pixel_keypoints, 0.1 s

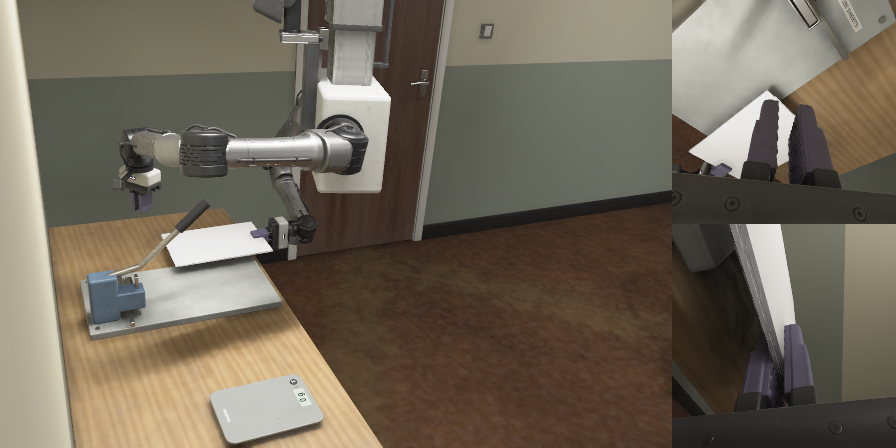R -258 40 2127, -90 13 -40, 6 -90 -44, 6. L -509 -49 1738, -7 90 43, -90 -25 37, 12. Base. Camera 1877, 7 -90 -43

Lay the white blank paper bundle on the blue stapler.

R459521480424532478424525480 L308393493308455494314460493 B500500500
